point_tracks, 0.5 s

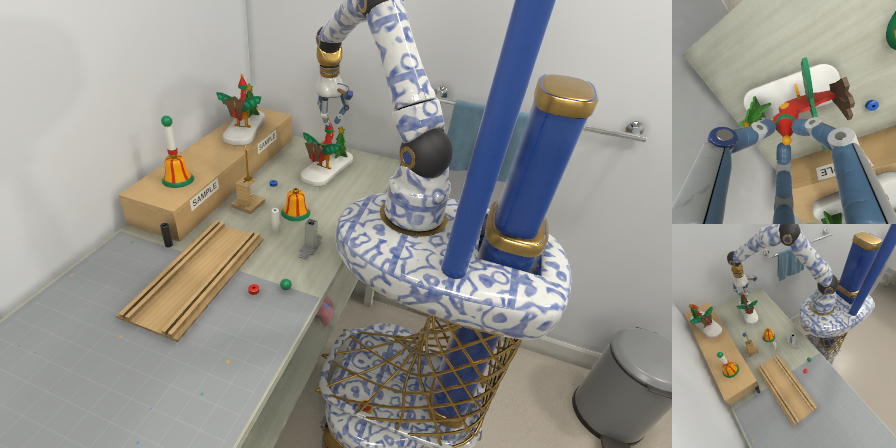R -18 -333 1388, 1 76 66, -99 11 -11, 24, tips 0 -20 147, 17 10 147, -18 10 147. Base. Camera 766, 6 -79 -61
0: (328.9, 82.7, 1.309)
1: (336.2, 118.4, 1.390)
2: (322.7, 119.5, 1.385)
3: (0.000, -0.020, 0.147)
4: (0.017, 0.010, 0.147)
5: (-0.018, 0.010, 0.147)
base: (0.000, 0.000, 0.000)

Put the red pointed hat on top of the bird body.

0: (329.2, 71.7, 1.284)
1: (341.5, 108.3, 1.367)
2: (317.9, 110.2, 1.358)
3: (0.000, -0.038, 0.147)
4: (0.033, 0.019, 0.147)
5: (-0.033, 0.019, 0.147)
